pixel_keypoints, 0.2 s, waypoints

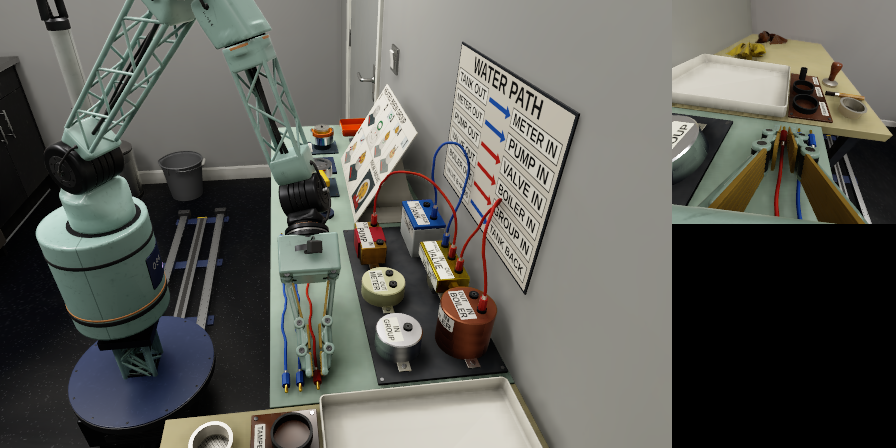R -36 255 840, 9 93 -36, -99 6 -9, 13. Camera 701, 0 -84 -55

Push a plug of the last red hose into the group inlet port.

R475608499484703498474705499
